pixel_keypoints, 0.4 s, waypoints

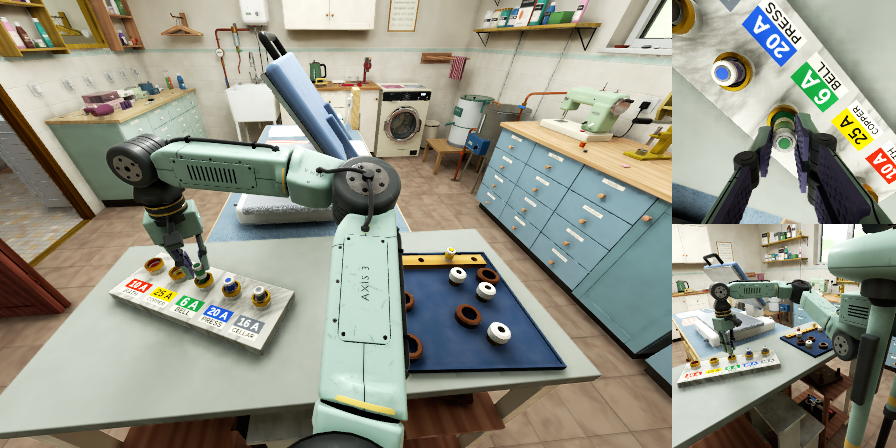R -312 91 545, 0 80 60, -89 28 -36, 20. Base. Camera 503, 0 -80 -60

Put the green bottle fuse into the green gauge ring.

R341499509370559506354567510
